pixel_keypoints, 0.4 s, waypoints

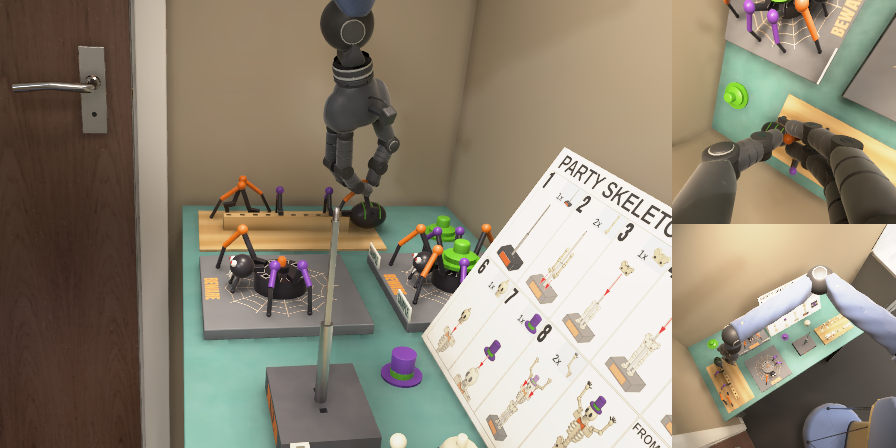R 50 -75 1152, 13 80 59, -83 41 -38, 2, tips 0 -13 177, 15 11 178, -15 13 178. Base. Camera 1276, 8 -92 -37

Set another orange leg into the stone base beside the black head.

R468327364485427380476435380t500502499i500499500m500498500 B500500500
